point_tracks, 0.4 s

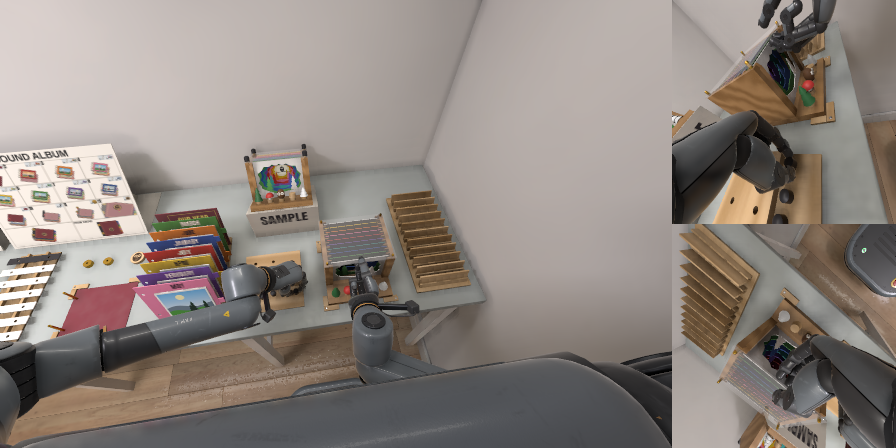R 68 106 688, -13 -81 57, 8 56 82, 13, tips 16 33 123, 25 63 125, 6 62 124, -13 41 59. L -118 189 776, 1 57 82, -73 56 -38, 2, tips 16 -32 123, 25 -59 125, 6 -43 73, -13 -40 65. Base. Head -8 55. Camera 776, 0 -57 -82
0: (370.7, 310.6, 0.620)
1: (361.3, 261.1, 0.674)
2: (361.3, 266.8, 0.702)
3: (0.016, 0.033, 0.123)
4: (0.025, 0.063, 0.125)
5: (0.006, 0.062, 0.124)
6: (-0.013, 0.041, 0.059)
10: (287.8, 270.4, 0.677)
11: (291.2, 290.5, 0.772)
12: (297.3, 285.5, 0.780)
13: (0.016, -0.032, 0.123)
14: (0.025, -0.059, 0.125)
15: (0.006, -0.043, 0.073)
16: (-0.013, -0.040, 0.065)
base: (0.000, 0.000, 0.000)
head: (-0.138, 0.960)

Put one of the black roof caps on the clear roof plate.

0: (383.2, 318.3, 0.587)
1: (376.5, 265.1, 0.641)
2: (374.8, 271.3, 0.670)
3: (0.017, 0.031, 0.123)
4: (0.025, 0.063, 0.124)
5: (0.006, 0.063, 0.124)
6: (-0.013, 0.040, 0.066)
10: (289.9, 245.7, 0.655)
11: (293.7, 269.5, 0.750)
12: (298.8, 264.5, 0.758)
13: (0.017, -0.045, 0.120)
14: (0.024, -0.048, 0.121)
15: (0.006, -0.044, 0.068)
16: (-0.013, -0.040, 0.061)
